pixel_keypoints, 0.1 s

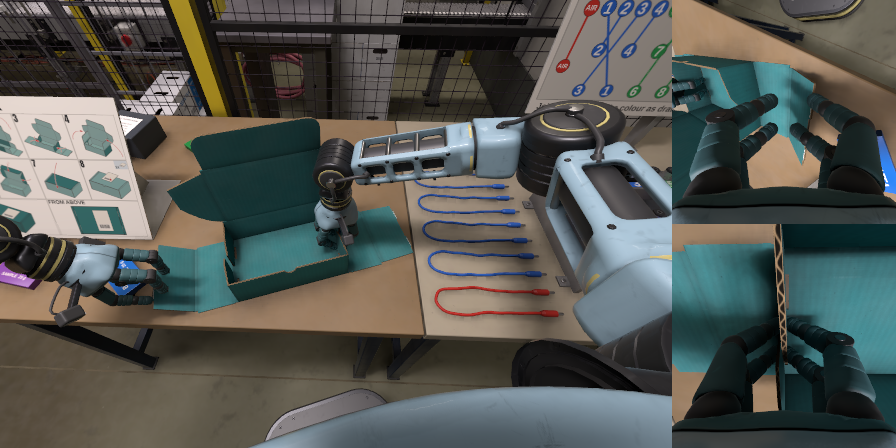R 0 31 657, 0 58 82, -96 23 -16, 0, tips 19 -5 130, 19 9 130, -19 4 130, -19 -10 131. L -323 106 520, 51 38 77, -81 51 29, 29, tips 19 31 131, 19 -14 129, -19 -15 129, -19 15 129. Base. Camera 567, 0 -59 -81

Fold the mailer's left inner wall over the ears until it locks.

R499475519503523514495525514t500507497i500489495m500489495r500516494 L244554492319588490330576500t500486498i500504499m500504499r500496499 B500500500
